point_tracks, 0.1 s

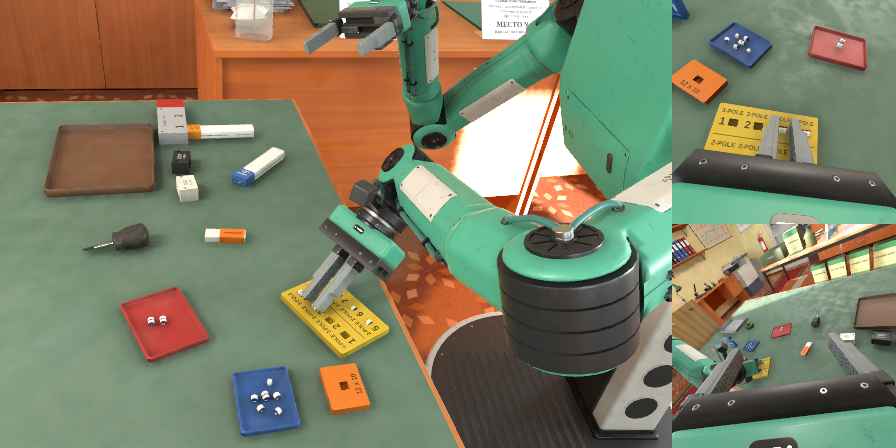R 1 -280 936, -64 59 -48, -71 -22 67, 110. L -25 99 808, -63 78 -2, -63 -49 61, 14. Camera 568, 10 -82 -57
0: (382.1, 12.5, 0.994)
1: (366.6, 45.6, 0.892)
2: (308.0, 44.3, 0.979)
10: (371.6, 227.3, 0.811)
11: (308.8, 289.3, 0.818)
12: (323.9, 303.3, 0.798)

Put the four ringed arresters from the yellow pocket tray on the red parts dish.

0: (382.1, 12.6, 0.994)
1: (366.5, 45.6, 0.892)
2: (307.9, 44.3, 0.980)
10: (371.4, 227.3, 0.811)
11: (309.7, 290.4, 0.816)
12: (322.3, 302.0, 0.799)
